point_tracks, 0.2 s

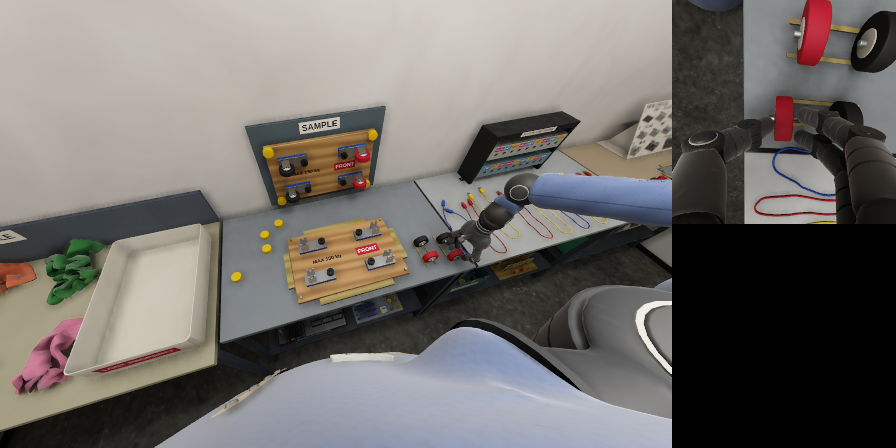R 500 112 912, -1 55 83, -32 -79 52, 25, tips 0 -23 174, 15 25 176, -15 24 176. Camera 856, -1 -61 -79
0: (473.4, 235.4, 0.812)
1: (461.3, 255.2, 0.900)
2: (454.6, 245.7, 0.924)
3: (0.000, -0.023, 0.174)
4: (0.015, 0.025, 0.176)
5: (-0.015, 0.024, 0.176)

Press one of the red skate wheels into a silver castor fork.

0: (473.5, 235.5, 0.812)
1: (462.1, 256.4, 0.897)
2: (453.9, 244.6, 0.926)
3: (0.000, -0.030, 0.176)
4: (0.015, 0.029, 0.178)
5: (-0.015, 0.028, 0.178)
